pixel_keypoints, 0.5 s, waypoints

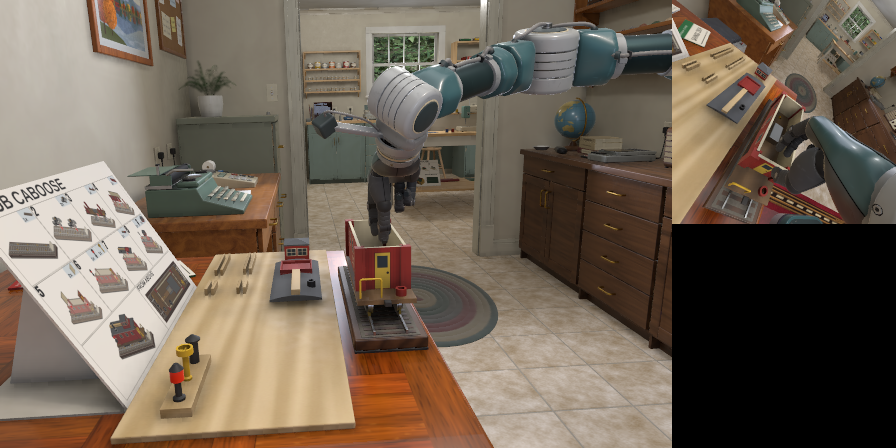R 71 10 786, 2 97 26, -3 -26 97, 22, tips 15 28 124, 24 66 125, 6 65 125, -10 41 65, -21 39 59. Base. Camera 358, -3 -97 -23

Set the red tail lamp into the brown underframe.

R545376495546499492543488498t500500500i500500500m500499500r500499501l500500500 B500500500
